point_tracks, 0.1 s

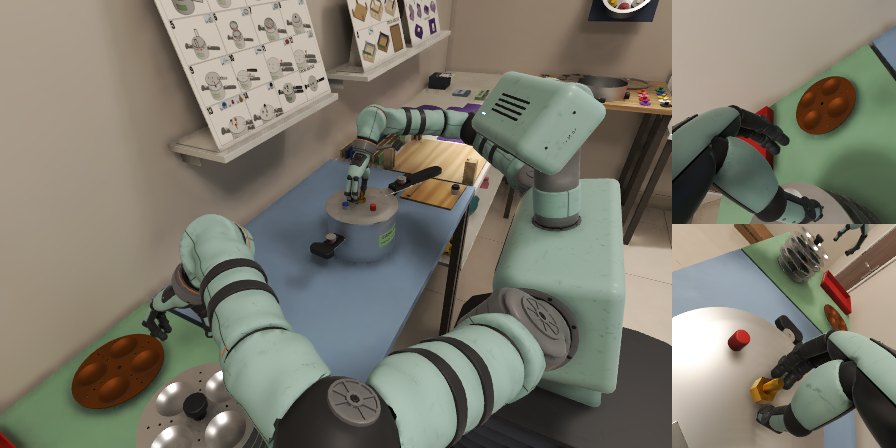R 62 -76 1048, 6 83 55, -57 48 -66, 27, tips 12 20 104, 20 60 106, 5 59 105. L -235 169 609, 5 83 56, 99 1 -10, 59, tips 12 -4 104, 18 -75 105, 3 -76 105. Base. Camera 685, -5 -83 -56
0: (356.6, 154.0, 0.981)
1: (362.4, 191.3, 1.064)
2: (353.0, 198.9, 1.032)
3: (0.012, 0.020, 0.104)
4: (0.020, 0.060, 0.106)
5: (0.005, 0.059, 0.105)
10: (163.0, 272.4, 0.542)
11: (210.1, 330.7, 0.605)
12: (162.2, 328.9, 0.613)
13: (0.012, -0.004, 0.104)
14: (0.018, -0.075, 0.105)
15: (0.003, -0.076, 0.105)
base: (0.000, 0.000, 0.000)

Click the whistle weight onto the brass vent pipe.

0: (356.4, 148.9, 0.974)
1: (362.7, 186.4, 1.059)
2: (352.1, 194.8, 1.023)
3: (0.012, 0.017, 0.104)
4: (0.020, 0.062, 0.105)
5: (0.005, 0.062, 0.106)
10: (163.0, 272.4, 0.542)
11: (210.1, 330.8, 0.605)
12: (162.2, 329.0, 0.613)
13: (0.012, -0.003, 0.104)
14: (0.018, -0.076, 0.105)
